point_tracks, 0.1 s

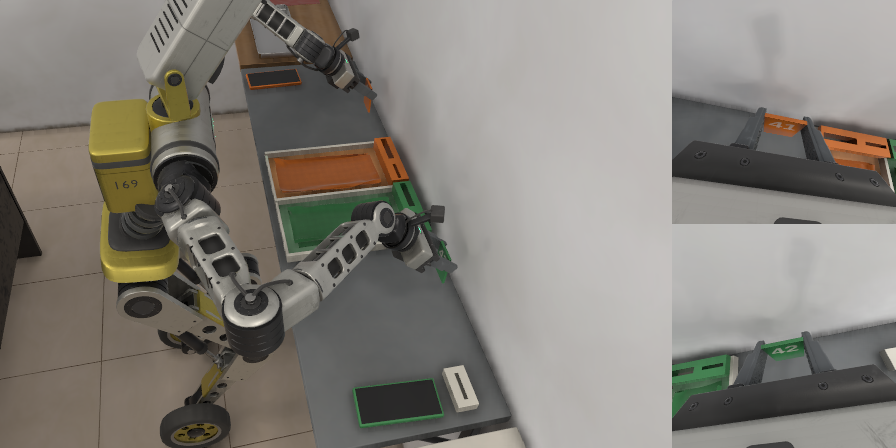R 213 62 1144, 71 33 62, 23 72 -65, 49. L 85 -354 1522, 71 34 61, 21 73 -65, 49. Base. Camera 1845, 6 -68 -73
0: (404.6, 234.8, 1.070)
1: (437.6, 241.4, 1.166)
2: (449.8, 268.0, 1.121)
10: (334.9, 64.3, 1.449)
11: (371.0, 95.2, 1.500)
12: (364.4, 80.1, 1.545)
base: (0.000, 0.000, 0.000)

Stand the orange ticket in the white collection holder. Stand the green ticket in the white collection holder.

0: (400.4, 217.3, 1.100)
1: (433.7, 226.7, 1.193)
2: (443.7, 248.4, 1.155)
10: (341.7, 76.0, 1.414)
11: (377.9, 106.1, 1.468)
12: (371.9, 92.6, 1.507)
